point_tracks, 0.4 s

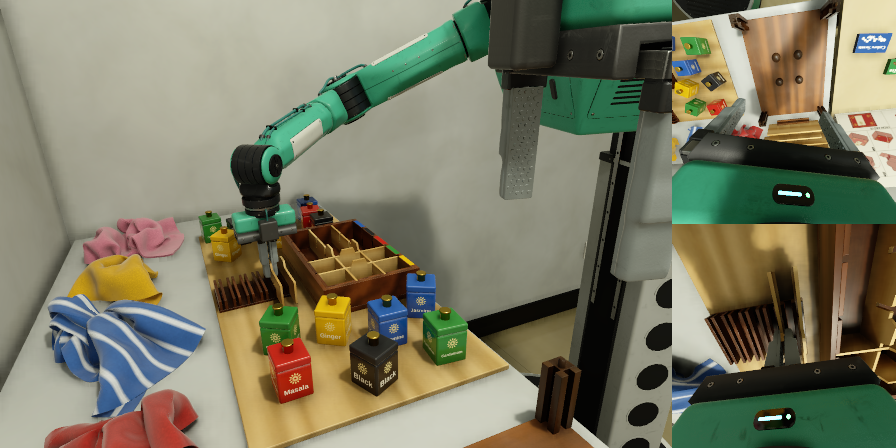R -128 89 849, 6 93 35, 93 -18 32, 3. L 130 -9 248, 6 93 36, 7 35 -93, 110. Base. Camera 1187, -6 -93 -35
0: (261.8, 210.5, 0.807)
1: (263.3, 269.9, 0.845)
2: (275.1, 267.4, 0.853)
10: (597.3, -33.7, 0.205)
11: (649.7, 255.7, 0.187)
12: (512.7, 178.2, 0.308)
base: (0.000, 0.000, 0.000)

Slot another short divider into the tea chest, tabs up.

0: (261.4, 207.0, 0.804)
1: (263.7, 266.6, 0.843)
2: (273.9, 264.4, 0.849)
10: (597.4, -33.5, 0.205)
11: (649.7, 255.8, 0.187)
12: (512.7, 178.4, 0.308)
